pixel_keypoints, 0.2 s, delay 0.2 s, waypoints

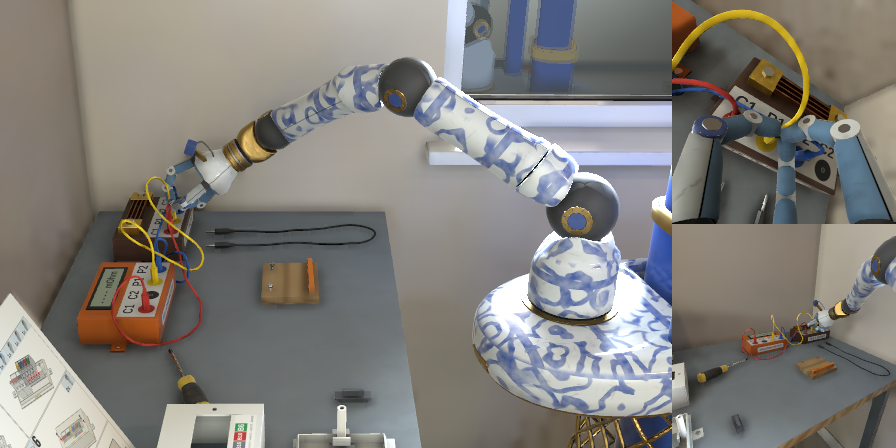R -320 -40 1774, -82 54 17, -10 -43 89, 2, tips 0 -12 133, 3 3 132, -7 7 132. Base. Camera 833, 1 -90 -44

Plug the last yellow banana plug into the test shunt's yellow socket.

R385434505335488506335483503t500514490i485490486m515488485 B500500500
